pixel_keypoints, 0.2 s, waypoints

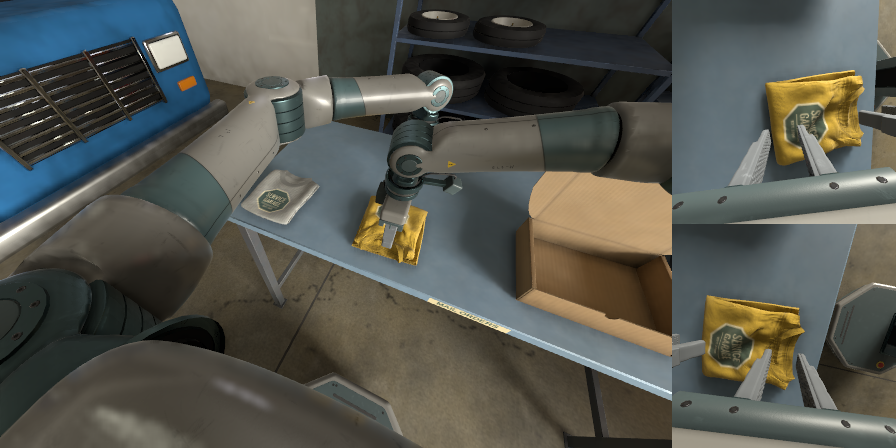R 133 26 608, 4 56 82, -37 78 -51, 42. L 193 -97 710, -6 75 66, -36 60 -71, 46. Base. Head 25 50. Camera 566, 0 -64 -77

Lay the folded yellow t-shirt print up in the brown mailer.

R557480539552508532546537534 L574401526561465525565448523 B500500500
